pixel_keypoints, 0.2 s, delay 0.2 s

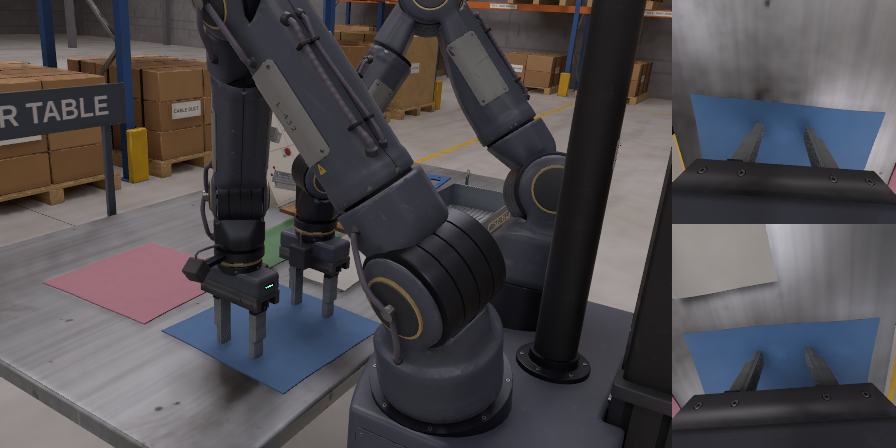R -40 132 1054, -5 94 33, 80 24 -55, 56. L -141 172 924, -5 94 33, -80 -23 55, 55. Base. Camera 491, 5 -94 -33

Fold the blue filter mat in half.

R477519501 L403565501 B500500500
